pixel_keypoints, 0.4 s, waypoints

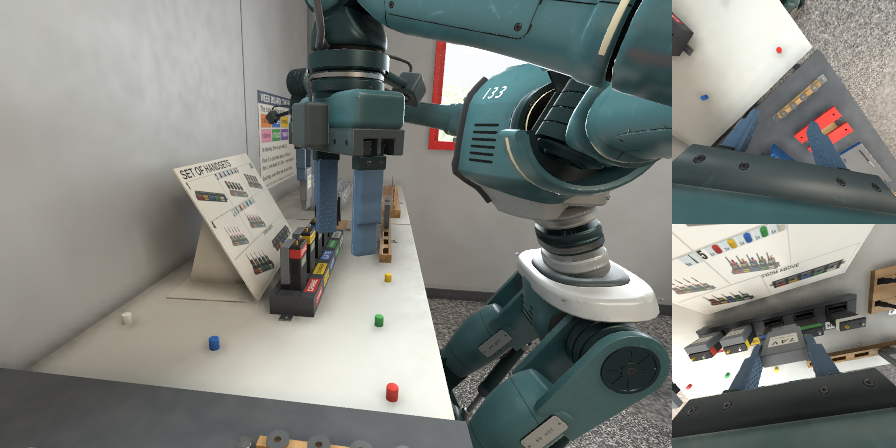R -77 -123 893, -1 97 26, 13 -26 96, 55. L 7 6 347, -2 97 25, 44 23 -87, 67. Base. Camera 346, 2 -97 -26

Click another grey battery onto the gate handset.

R466395483463474488469466479 L510308500530526500488492500 B500500500
